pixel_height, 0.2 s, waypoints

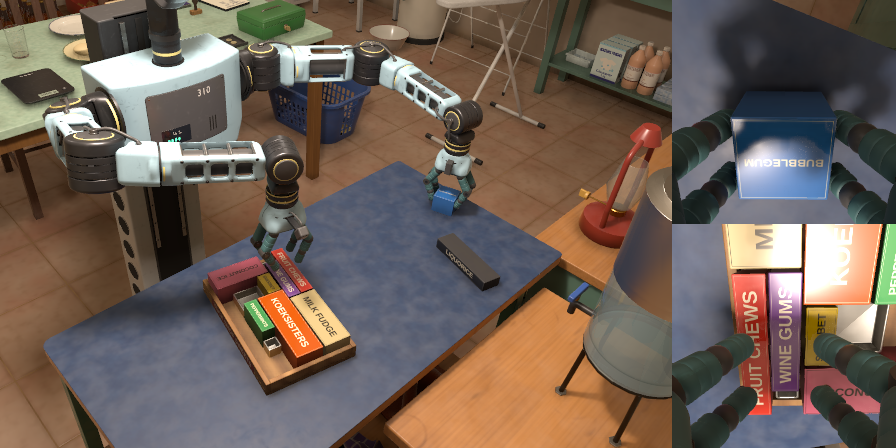R -65 799 903, 0 100 -1, -86 0 -51, 34, tips 18 -25 131, 19 25 131, -19 25 131, -19 -25 131. L 321 875 1235, 0 100 0, 89 0 -46, 49, tips 19 32 130, 19 -33 131, -19 -33 131, -19 32 131. Base. Camera 913, 3 62 78, 100 -5 0

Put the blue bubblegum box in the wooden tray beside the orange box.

R281254115500500500499t500500500i500500501m500500500r500500500 L447186065500499500485t500487497i500520495m500519495r500481495 B500500500
